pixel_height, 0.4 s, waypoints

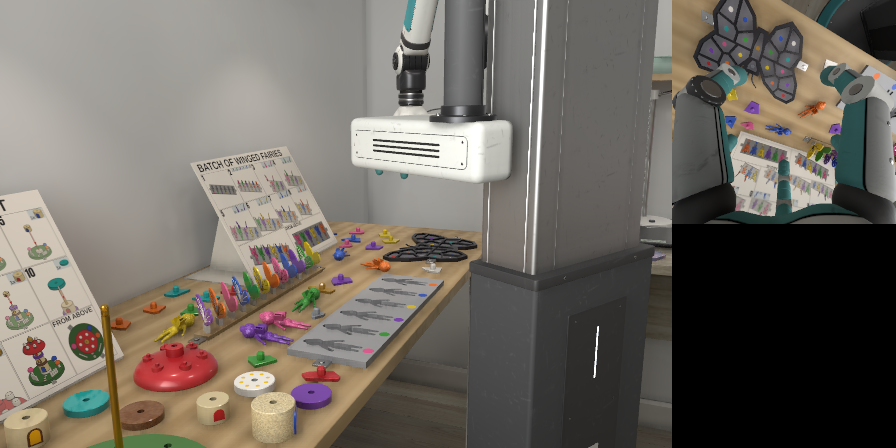R 177 183 1479, 0 100 0, -81 1 -58, 134, tips 0 -75 147, 71 -23 147, 44 61 147, -44 61 147, -71 -23 147. Base. Camera 407, 0 21 98, 100 2 0

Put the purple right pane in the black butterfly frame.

R405177201500497501472t500510500i483506500m490486500r510486500l517506500 B500500500
